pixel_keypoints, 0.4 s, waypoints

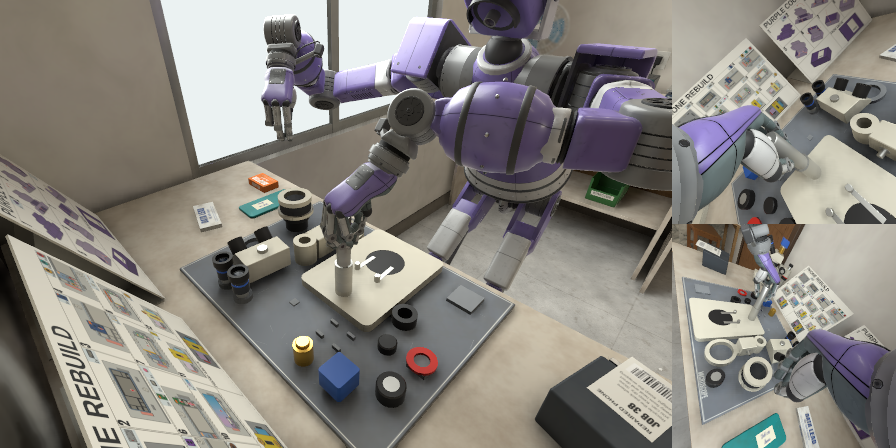R -113 -206 847, 1 83 56, -10 55 -83, 4, tips 15 37 125, 24 56 125, 6 57 125, -10 40 66. L 20 27 626, 2 83 55, 89 -26 36, 8, tips 16 -36 123, 23 -68 126, 5 -50 120, -10 -43 56. Base. Camera 514, -1 -83 -55

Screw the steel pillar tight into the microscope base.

R445282501451360504449368498t500500499i500500500m500500500r500500500 L509425502514518498503522506t504460476i496532486m501500500r500500500 B500500500
